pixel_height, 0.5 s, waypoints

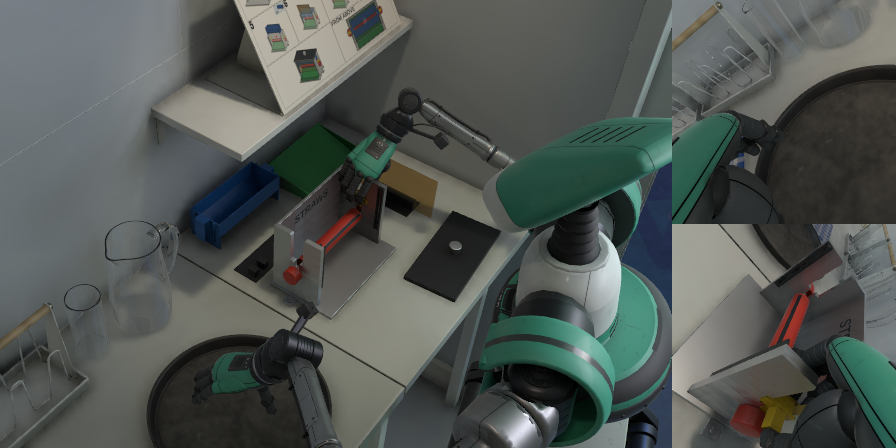R 133 1242 1394, -17 98 11, -57 0 -82, 32, tips 15 22 124, 21 68 125, 4 69 126, -13 64 122, -28 65 110. L -90 1240 864, 0 100 0, 94 0 -33, 96, tips 15 12 123, 21 -106 124, 4 -106 125, -13 -107 122, -28 -104 102. Base. Camera 1360, 4 69 72, 100 -6 0

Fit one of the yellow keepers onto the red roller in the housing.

R363194112498500500499t500499500i500501500m500501500r500501500l500500500 L237396120500500500500 B500500500
